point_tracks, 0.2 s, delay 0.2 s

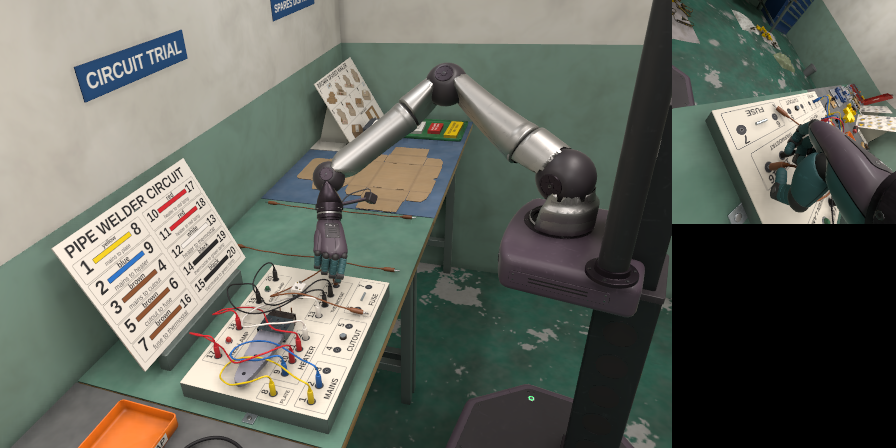R -4 126 1269, -9 88 47, 15 47 -87, 12, tips 17 28 106, 18 66 108, 6 44 74, -10 40 66, -21 39 60. Base. Camera 1591, -7 -86 -50
0: (338.1, 232.1, 1.213)
1: (332.5, 272.7, 1.283)
2: (334.4, 280.2, 1.255)
3: (0.017, 0.028, 0.106)
4: (0.018, 0.066, 0.108)
5: (0.006, 0.044, 0.074)
6: (-0.010, 0.040, 0.066)
7: (-0.021, 0.039, 0.060)
base: (0.000, 0.000, 0.000)

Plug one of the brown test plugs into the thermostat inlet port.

0: (329.6, 231.5, 1.206)
1: (332.3, 271.1, 1.280)
2: (333.7, 279.0, 1.253)
4: (0.017, 0.066, 0.108)
5: (0.006, 0.043, 0.074)
